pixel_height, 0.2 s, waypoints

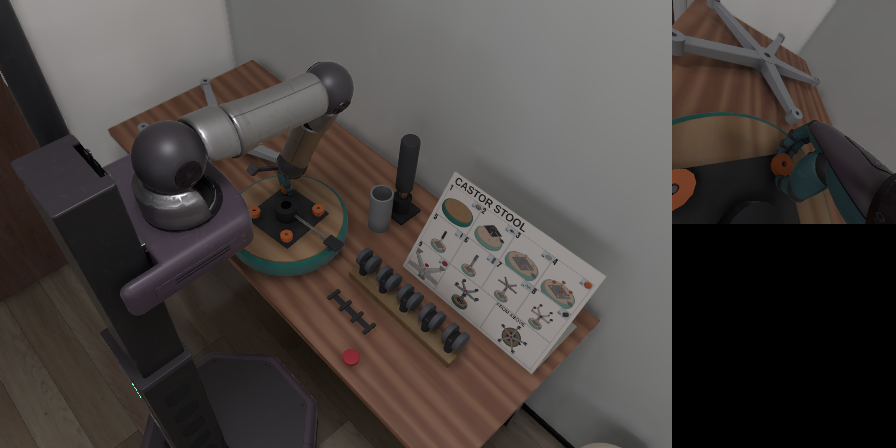R -134 1222 1140, 0 100 0, -18 0 98, 22, tips 8 28 123, 24 65 125, 6 67 125, -10 41 57, -22 41 51. Base. Camera 1307, 1 77 64, 100 -1 0

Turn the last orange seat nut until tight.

R285186085501504500485t516531488i498488496m500485494r500501500l501500500 B500500500
